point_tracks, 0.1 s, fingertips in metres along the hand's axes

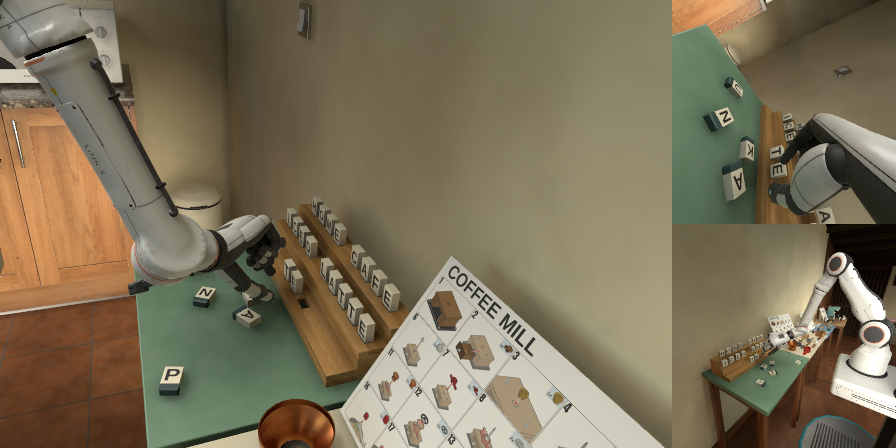R -131 107 950, 47 62 63, -3 -71 71, 21, tips 21 37 177, 21 96 178, 9 62 102, -14 55 91, -30 55 82. Base. Camera 620, 8 -89 -46
0: (227.7, 242.0, 0.874)
1: (265.0, 288.1, 0.936)
2: (266.5, 271.3, 0.965)
3 thumb: (0.021, 0.037, 0.177)
4 index: (0.021, 0.096, 0.178)
5 middle: (0.009, 0.062, 0.102)
6 ring: (-0.014, 0.055, 0.091)
7 little: (-0.030, 0.055, 0.082)
base: (0.000, 0.000, 0.000)

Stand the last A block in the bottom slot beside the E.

0: (237.7, 239.4, 0.860)
1: (259.3, 292.6, 0.923)
2: (265.1, 275.7, 0.952)
4 index: (0.021, 0.095, 0.178)
5 middle: (0.009, 0.062, 0.105)
6 ring: (-0.014, 0.056, 0.093)
7 little: (-0.029, 0.055, 0.084)
